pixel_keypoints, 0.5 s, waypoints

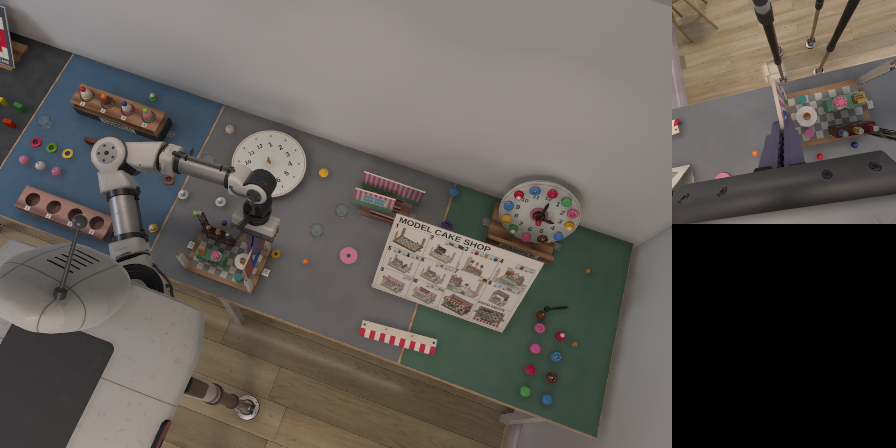R -216 64 1509, -17 68 72, -94 -33 9, 3. Base. Camera 1643, 3 -35 -94

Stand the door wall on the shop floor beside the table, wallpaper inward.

R422495520421541519415539519 B500500500
